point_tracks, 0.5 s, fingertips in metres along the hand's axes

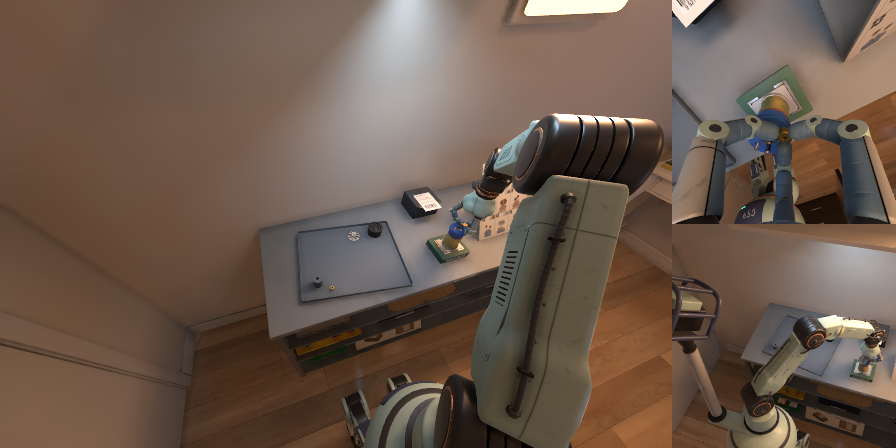R 446 10 778, 1 67 75, 71 52 -47, 13, tips 0 -15 131, 13 7 131, -12 7 131. Base. Camera 1515, 0 -67 -74
0: (479.8, 200.1, 0.688)
1: (458.7, 223.3, 0.786)
2: (468.1, 228.3, 0.770)
3 thumb: (0.000, -0.015, 0.131)
4 index: (0.013, 0.007, 0.131)
5 middle: (-0.012, 0.007, 0.131)
base: (0.000, 0.000, 0.000)

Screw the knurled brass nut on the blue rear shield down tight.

0: (479.7, 200.0, 0.688)
1: (458.3, 225.1, 0.780)
2: (468.2, 226.3, 0.776)
3 thumb: (0.000, -0.014, 0.131)
4 index: (0.013, 0.006, 0.131)
